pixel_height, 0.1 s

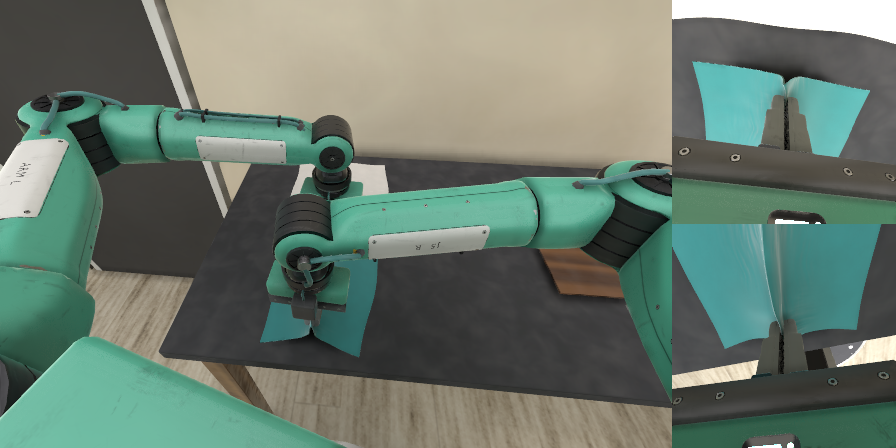R -39 471 238, -1 100 -1, 99 1 -15, 2. L -7 471 434, 0 100 1, 99 0 -16, 2. Base. Head 20 46. Camera 519, 0 72 69, 100 0 0

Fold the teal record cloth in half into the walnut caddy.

R311308075500500500498 L332221074500500500498
